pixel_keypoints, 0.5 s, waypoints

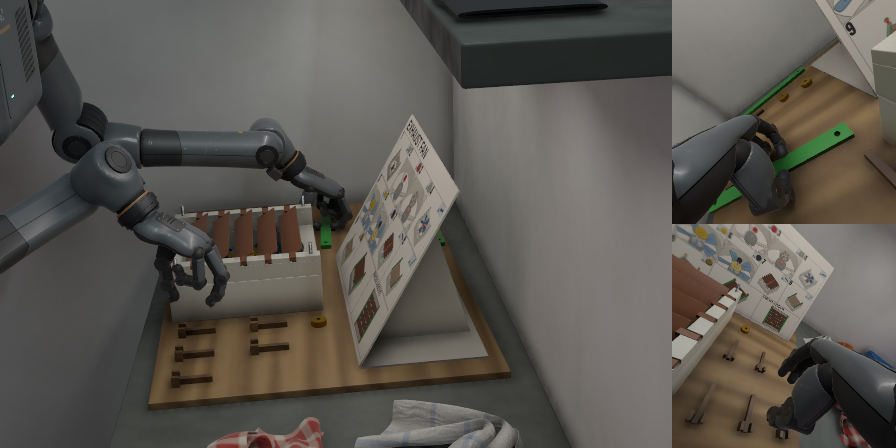R -212 102 1495, 6 94 34, 98 1 -21, 45, tips 17 16 123, 26 77 125, 6 77 124, -13 41 66. L -18 12 2010, 5 93 36, -99 10 -11, 6, tips 16 -29 107, 25 -60 109, 6 -44 66, -13 -41 58. Base. Camera 741, -5 -93 -36

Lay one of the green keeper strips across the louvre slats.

R348488500336600500379602500t500500500i500501499m500500500r500500500 L487429489485515489495514489t502493498i499507497m500500498r500500500 B500500500
